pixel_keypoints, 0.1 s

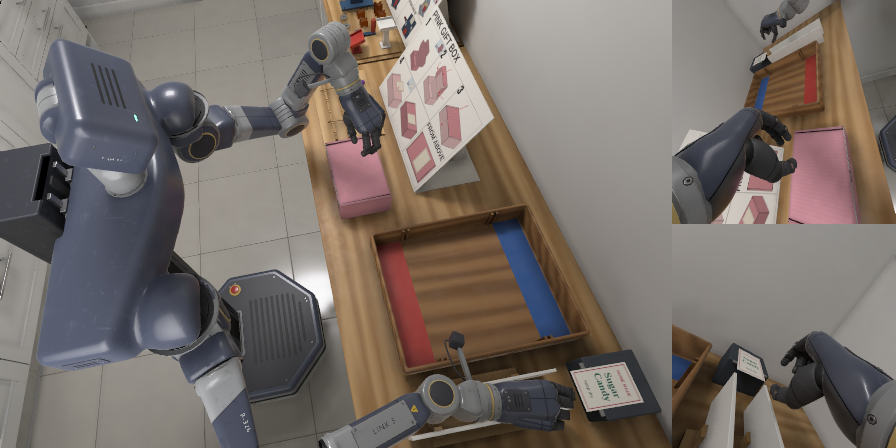R 400 318 718, 74 33 58, 67 -32 -67, 20, tips 15 22 124, 15 71 125, 6 44 74, -10 40 66, -22 39 59. L 59 -190 937, 5 46 89, -63 -67 39, 28, tips 15 -25 125, 24 -68 125, 7 -68 126, -10 -40 66, -22 -39 59. Base. Camera 1798, -5 -46 -88

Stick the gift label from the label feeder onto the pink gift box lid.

R688748512708756508728756514t500500500i500500500m500500500r500500500l500500500 L523326500516371502531390499t500501499i500499500m500500500r500500500l500500500 B500500500
